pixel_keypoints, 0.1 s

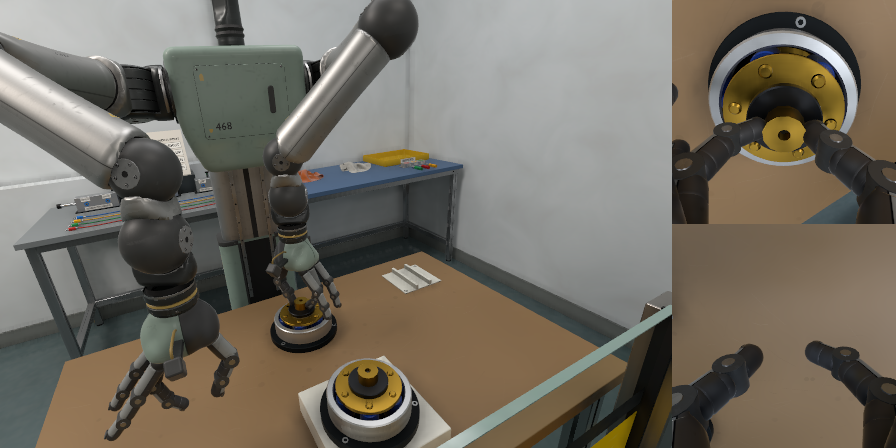R -192 237 479, 7 93 35, -91 20 -37, 29, tips 0 -24 145, 23 100 131, 0 23 146, -23 102 129. L -77 166 747, 7 93 35, -89 -10 44, 23, tips 0 21 145, 23 -78 145, 0 -19 146, -23 -77 145. Base. Camera 494, -6 -93 -36

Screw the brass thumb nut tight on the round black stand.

R344644500383739501343761498t500501500i500502498m500500500r500500500 L458537499461607502467615497t500495499i500500500m500507498 B500500500
